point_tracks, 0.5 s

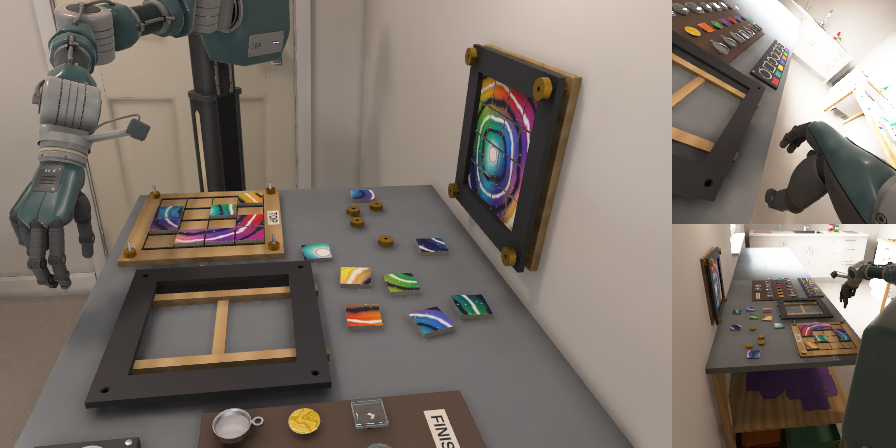R -366 56 713, -1 89 45, -6 45 -89, 63, tips 15 8 124, 23 85 125, 6 85 125, -10 41 66, -21 39 60. Base. Camera 452, 2 -89 -46
0: (51.8, 182.8, 0.659)
1: (86.8, 248.3, 0.750)
2: (56.3, 279.0, 0.676)
3: (0.015, 0.008, 0.124)
4: (0.023, 0.085, 0.125)
5: (0.006, 0.085, 0.125)
6: (-0.010, 0.041, 0.066)
7: (-0.021, 0.039, 0.060)
base: (0.000, 0.000, 0.000)

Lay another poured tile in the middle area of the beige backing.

0: (54.9, 185.5, 0.658)
1: (89.5, 250.5, 0.749)
2: (59.1, 281.8, 0.675)
3: (0.015, 0.007, 0.124)
4: (0.023, 0.086, 0.125)
base: (0.078, -0.001, 0.228)
